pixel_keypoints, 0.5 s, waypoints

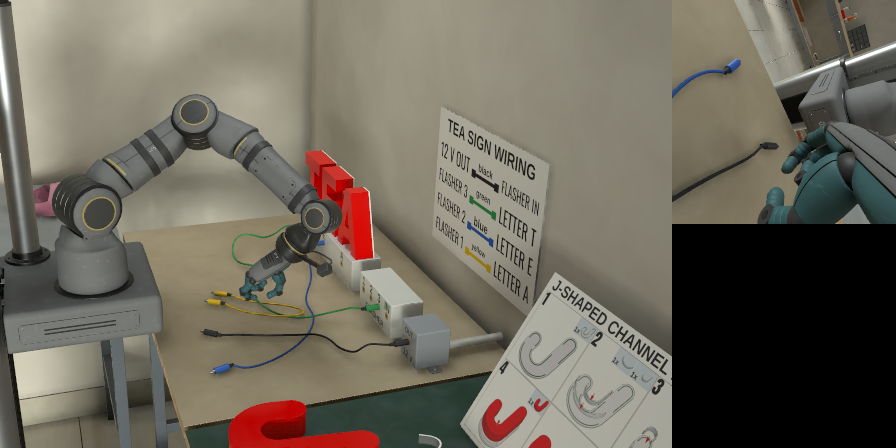R -146 147 1669, -13 74 66, -94 11 -31, 9, tips 14 24 91, 14 55 92, 5 37 62. Base. Camera 839, 2 -93 -37

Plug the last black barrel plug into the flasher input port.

R403547505391614498382622490t500500500i499501500m500500500
